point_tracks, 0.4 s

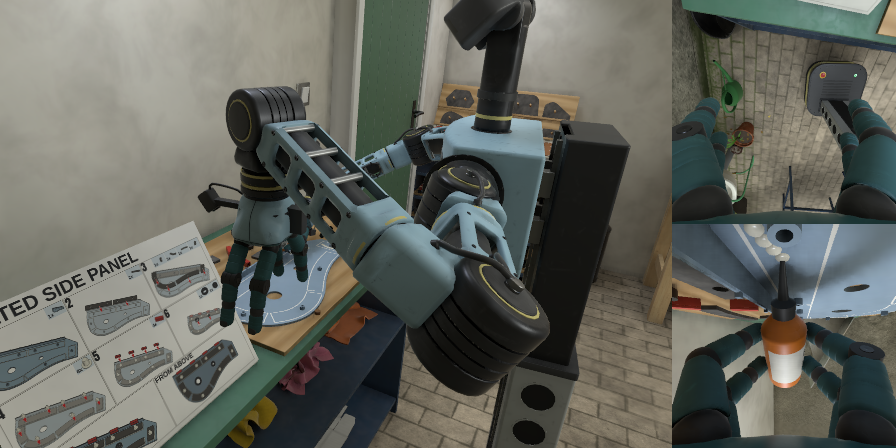R -152 42 1302, -55 66 -51, 80 26 -53, 29, tips 19 -23 130, 19 23 131, -19 24 131, -19 -23 131. L -87 87 615, -4 92 38, 35 -34 87, 112, tips 19 66 131, 19 -66 131, -19 -66 131, -19 66 131. Base. Camera 1444, 5 -92 -38
0: (304.8, 210.0, 1.364)
1: (272.0, 236.2, 1.315)
2: (285.6, 241.3, 1.289)
3: (0.019, -0.023, 0.130)
4: (0.019, 0.023, 0.131)
5: (-0.019, 0.024, 0.131)
6: (-0.019, -0.023, 0.131)
10: (266.0, 202.9, 0.569)
11: (289.4, 269.2, 0.672)
12: (239.9, 317.9, 0.557)
13: (0.019, 0.066, 0.131)
14: (0.019, -0.066, 0.131)
15: (-0.019, -0.066, 0.131)
16: (-0.019, 0.066, 0.131)
base: (0.000, 0.000, 0.000)

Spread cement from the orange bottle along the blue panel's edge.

0: (298.9, 214.0, 1.333)
1: (267.3, 241.7, 1.281)
2: (276.8, 245.4, 1.262)
3: (0.019, -0.001, 0.121)
4: (0.019, -0.014, 0.111)
5: (-0.019, -0.013, 0.112)
6: (-0.019, 0.013, 0.112)
